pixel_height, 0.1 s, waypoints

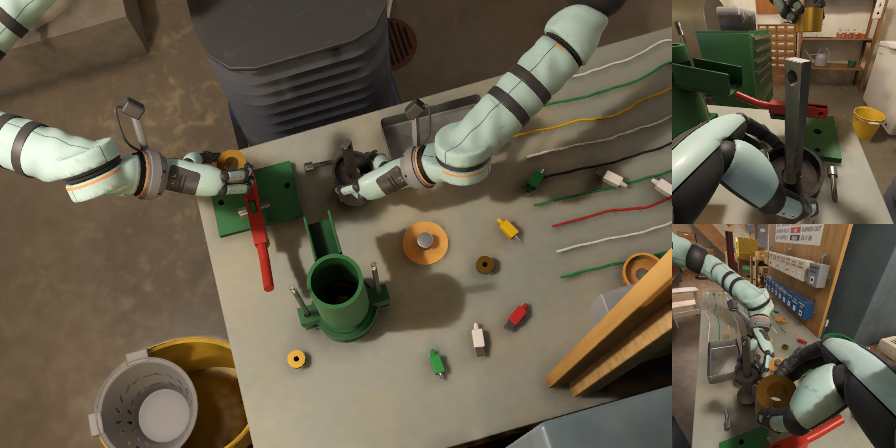R -246 1073 449, 31 79 53, 87 -1 -50, 35, tips 12 16 104, 19 62 105, 5 63 105. L -87 1215 489, -49 72 49, 71 0 71, 38, tips 12 -4 104, 13 -72 105, 5 -37 56. Base. Camera 1303, -9 94 32, 100 9 0

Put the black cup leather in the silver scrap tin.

R230164231500501501486t502523494i500490498m500489497 L350161131500500501485t501484500i501517499m500500498 B500500500
